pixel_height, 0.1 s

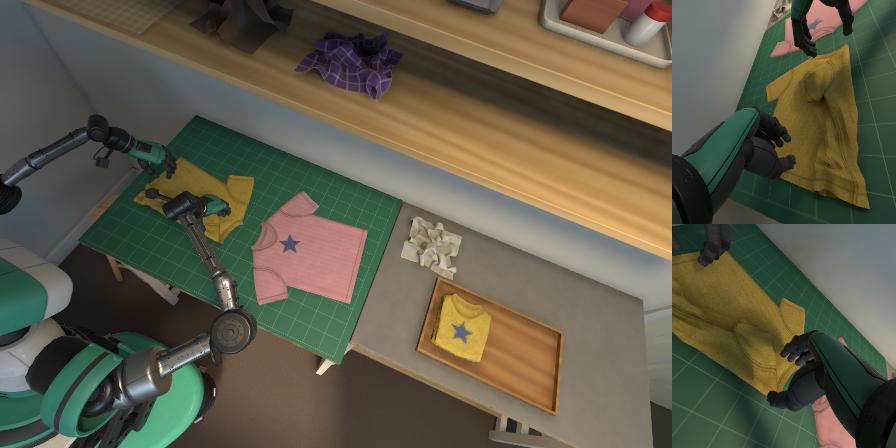R -286 938 507, -4 99 -13, 34 13 93, 58, tips 15 10 124, 21 83 125, 4 84 125, -12 84 122, -28 86 109. L -467 939 666, 1 100 -1, -99 1 -12, 20, tips 15 -29 124, 21 -64 126, 4 -64 125, -12 -65 122, -28 -67 109. Base. Camera 1007, 10 87 48, 99 -12 0

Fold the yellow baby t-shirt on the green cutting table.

R213211074503497499501t500500500i500501500m500501500r500500500 L163171067500484500509t500506500i500494500m500493500r500494500l500494500 B500500500
